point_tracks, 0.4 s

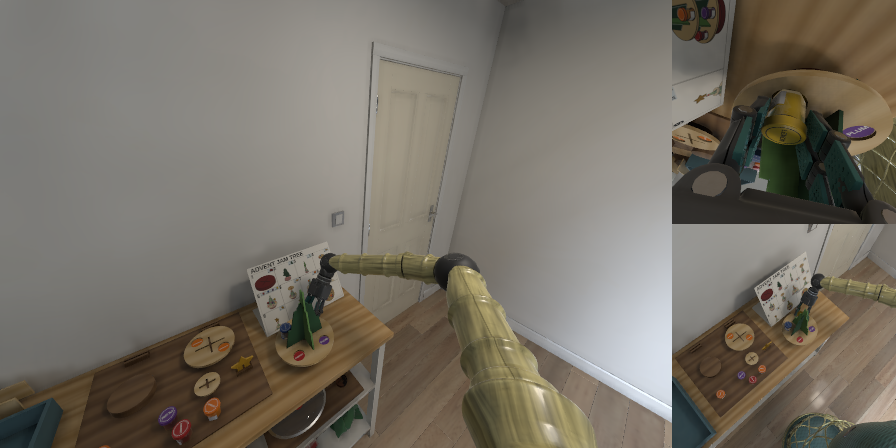R -110 380 933, -37 93 -6, 75 26 -61, 42. Camera 829, 0 -92 -40
0: (319.4, 287.0, 0.940)
1: (303.6, 310.4, 0.952)
2: (313.7, 318.0, 0.914)

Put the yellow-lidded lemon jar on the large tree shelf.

0: (319.5, 287.0, 0.941)
1: (302.9, 309.9, 0.955)
2: (314.7, 318.7, 0.911)
